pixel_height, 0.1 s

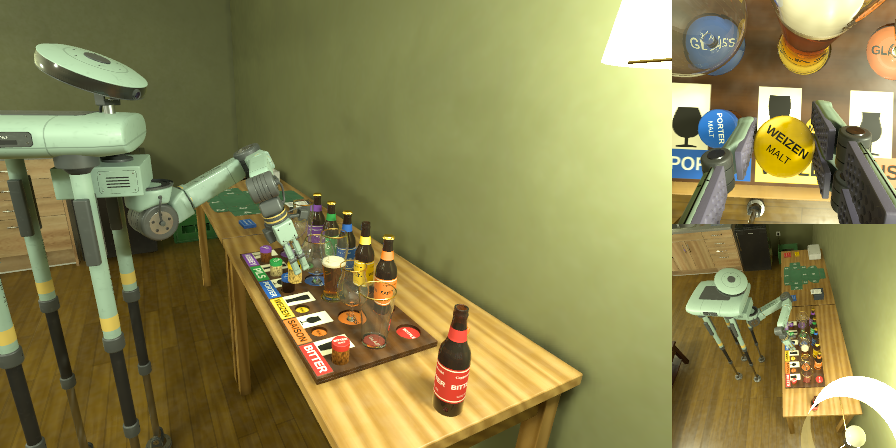R -101 464 1001, 32 93 18, 47 1 -88, 40. Base. Camera 602, 1 33 95, 100 -2 0

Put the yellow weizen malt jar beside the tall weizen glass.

R300276108500504499488 B500500500
